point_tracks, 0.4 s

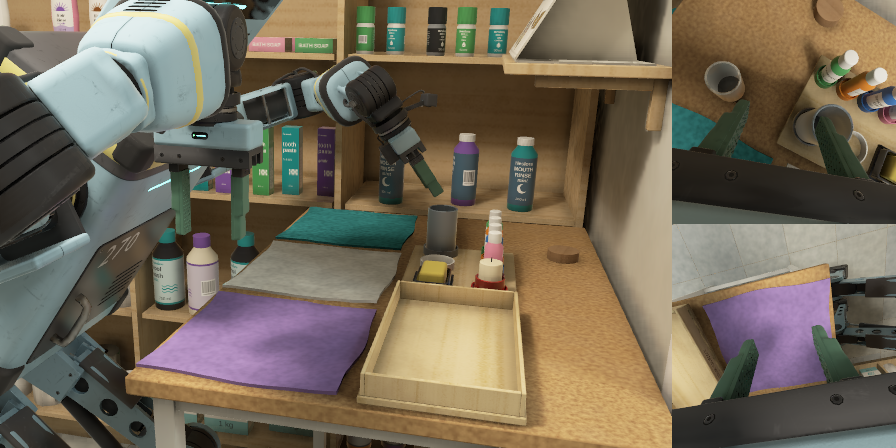R -144 2 769, -3 96 27, -97 -9 21, 57. L 178 -74 1254, 56 79 25, 6 26 -96, 69. Base. Camera 397, 2 -96 -27
0: (207.6, 119.5, 0.737)
1: (241.2, 227.5, 0.761)
2: (178.9, 221.5, 0.777)
10: (396.1, 130.6, 1.224)
11: (435.2, 188.6, 1.211)
12: (425.7, 179.1, 1.297)
base: (0.000, 0.000, 0.000)

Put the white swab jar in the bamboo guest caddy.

0: (207.5, 119.3, 0.737)
1: (241.1, 227.4, 0.761)
2: (178.8, 221.4, 0.777)
10: (414.7, 136.0, 1.289)
11: (445.4, 195.4, 1.285)
12: (429.0, 185.2, 1.372)
